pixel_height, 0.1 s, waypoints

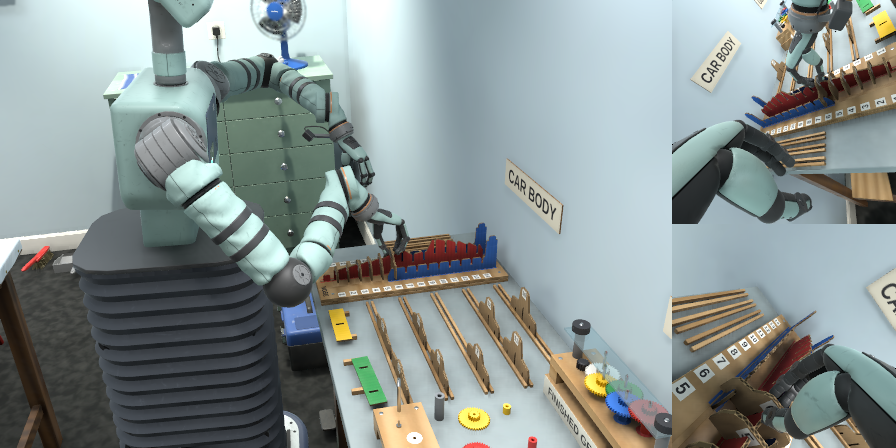R 89 692 1287, 7 100 -5, 97 -6 23, 11, tips 13 27 105, 18 50 105, 4 51 105. L 20 614 1509, 0 100 0, -76 0 65, 30, tips 12 -18 105, 18 -60 106, 4 -61 105. Base. Camera 751, -2 43 90, 100 5 0

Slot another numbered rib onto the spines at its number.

R388243073503503503501t500500500i500501500m500501500 L355181137500501500501t500500500i500500500m500500500 B500500500
